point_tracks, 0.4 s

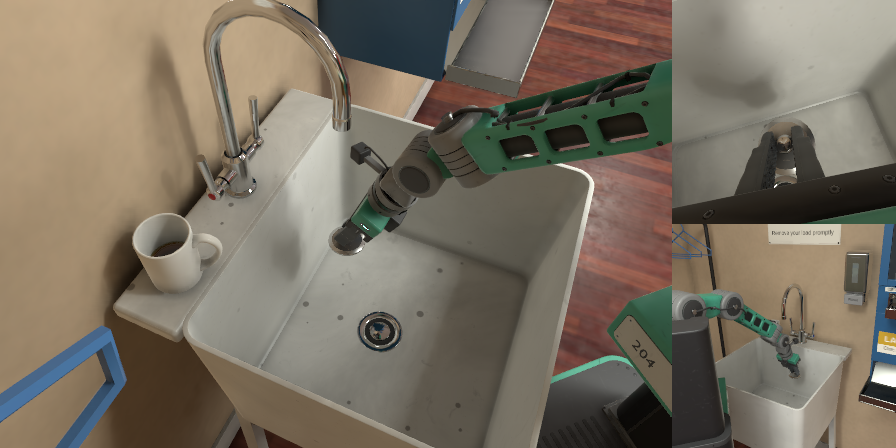R 19 15 971, -41 38 83, 48 -69 55, 19. Camera 990, -1 -62 -78
0: (377.0, 204.2, 0.871)
1: (340.4, 239.0, 0.960)
2: (350.7, 223.7, 0.982)

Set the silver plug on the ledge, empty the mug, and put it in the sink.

0: (379.6, 138.8, 0.834)
1: (344.4, 176.6, 0.930)
2: (350.3, 169.4, 0.941)
